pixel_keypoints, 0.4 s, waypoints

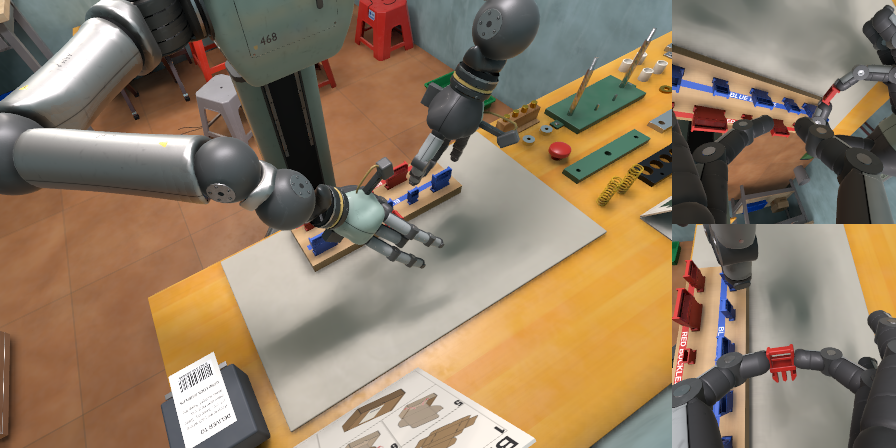R 105 -7 618, 73 10 68, 46 67 -59, 17, tips 0 -20 128, 23 78 144, 0 15 130, -23 78 145. L 143 -87 615, -29 68 67, -56 44 -70, 18, tips 0 19 145, 23 -99 132, 0 -17 147, -23 -102 129. Base. Camera 646, -12 -58 -80

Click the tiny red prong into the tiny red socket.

R519485534569481508576494523t500504498i500501500m500492496r500500500 L624360504575455483589455478t500500500i500497497m500500500r500500500 B500500500
